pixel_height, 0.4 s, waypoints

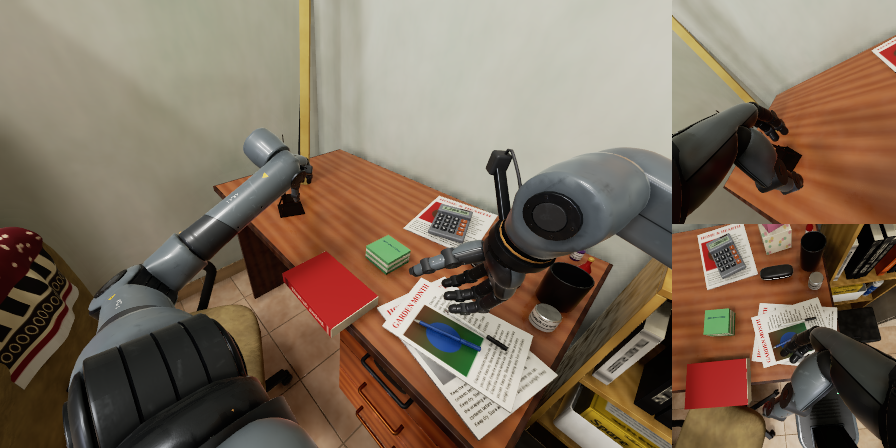R 158 317 296, -67 68 29, 74 65 18, 73, tips 17 2 124, 28 91 125, 6 92 125, -17 92 121. L -99 363 691, 3 97 24, -23 25 -94, 64, tips 17 -7 124, 27 -87 125, 6 -87 124, -16 -87 121. Camera 542, 0 58 82, 100 0 0

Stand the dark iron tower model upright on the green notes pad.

R388303160503529541501t500500500i500500500m500500500r500500500 L269166214487474459499t500500500i500500500m500500500r500499500
